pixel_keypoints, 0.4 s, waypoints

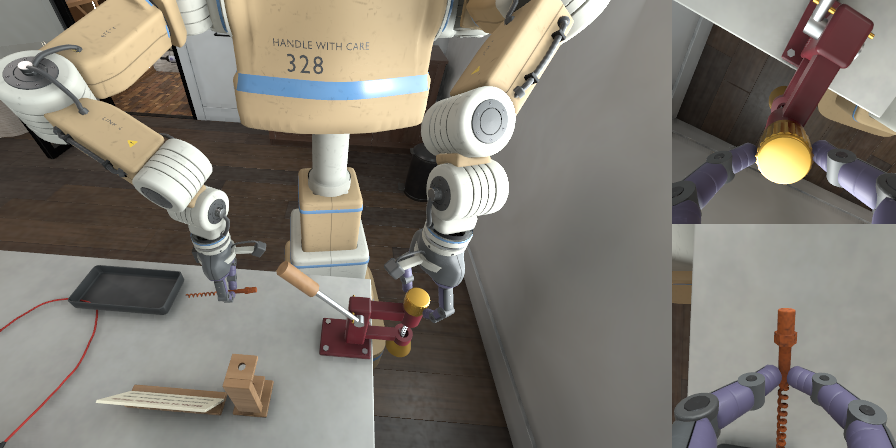R -219 137 628, -3 70 71, 8 71 -70, 3, tips 0 -10 146, 0 10 146. L 140 128 512, -4 71 70, -46 -63 62, 38, tips 0 28 145, 0 -27 146. Base. Camera 619, 4 -71 -70

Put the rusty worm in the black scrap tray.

R323535481347585481344595488t500509496i500489495 L608514433569565456605618431t500512500i500489500 B500500500
